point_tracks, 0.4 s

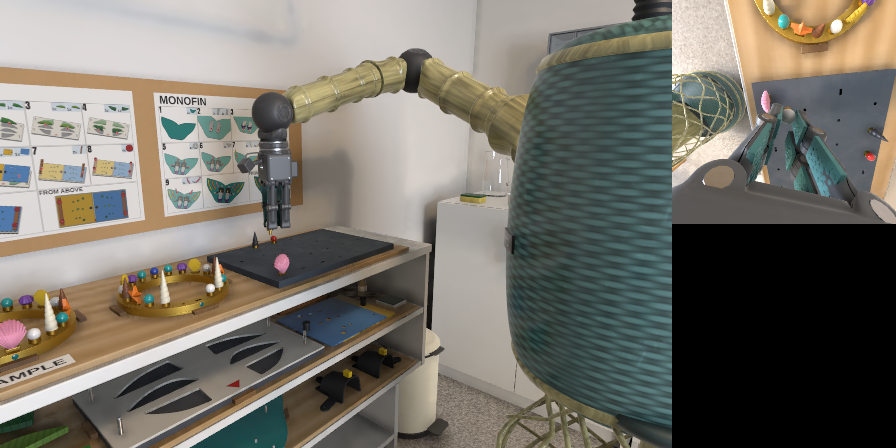R -133 -10 959, 1 98 22, -42 -19 88, 16. Base. Camera 1162, 0 -98 -21
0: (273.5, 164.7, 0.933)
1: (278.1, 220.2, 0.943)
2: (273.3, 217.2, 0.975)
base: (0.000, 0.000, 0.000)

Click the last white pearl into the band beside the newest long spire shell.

0: (239.4, 168.7, 0.857)
1: (243.5, 228.2, 0.873)
2: (241.0, 226.2, 0.891)
